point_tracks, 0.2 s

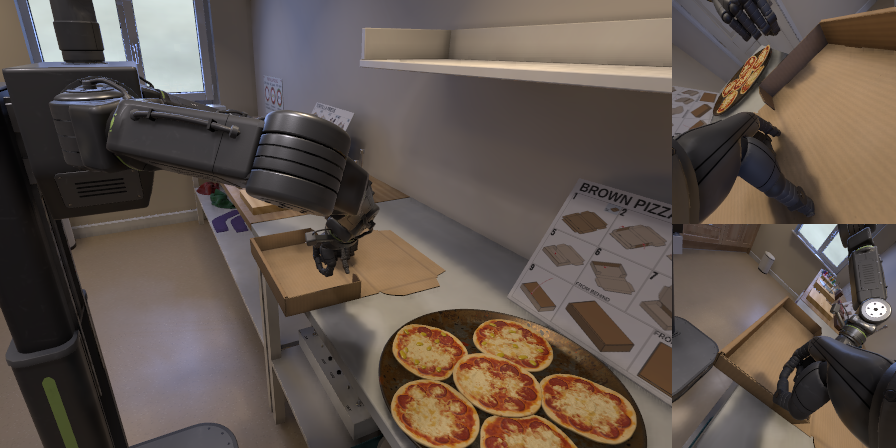R -26 105 848, -3 92 38, -40 -36 84, 0, tips 14 34 90, 16 44 91, 6 37 57, -8 35 51, -18 34 46. L 7 98 1053, 0 92 40, -41 -37 83, 61, tips 12 10 103, 12 -90 103, 5 -37 62, -8 -34 55, -18 -33 50. Base. Camera 1380, 0 -92 -40
0: (324.0, 220.1, 0.802)
1: (324.6, 275.5, 0.839)
2: (320.9, 271.1, 0.856)
3: (0.014, 0.034, 0.090)
4: (0.016, 0.044, 0.091)
5: (0.006, 0.037, 0.057)
6: (-0.008, 0.035, 0.051)
7: (-0.018, 0.034, 0.046)
10: (338.0, 218.2, 1.004)
11: (331.5, 253.9, 1.086)
12: (344.6, 267.9, 1.019)
13: (0.012, 0.010, 0.103)
14: (0.012, -0.090, 0.103)
15: (0.005, -0.037, 0.062)
16: (-0.008, -0.034, 0.055)
17: (-0.018, -0.033, 0.050)
base: (0.000, 0.000, 0.000)

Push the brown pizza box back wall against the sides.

0: (307.2, 233.5, 0.798)
1: (317.3, 286.0, 0.842)
2: (313.8, 281.4, 0.859)
3: (0.014, 0.036, 0.089)
4: (0.016, 0.042, 0.090)
5: (0.006, 0.037, 0.055)
6: (-0.008, 0.036, 0.049)
7: (-0.018, 0.034, 0.045)
10: (337.5, 214.2, 1.002)
11: (331.5, 251.3, 1.080)
12: (343.5, 263.4, 1.018)
13: (0.020, 0.004, 0.105)
14: (0.013, -0.091, 0.102)
15: (0.005, -0.037, 0.063)
16: (-0.009, -0.034, 0.055)
17: (-0.018, -0.033, 0.049)
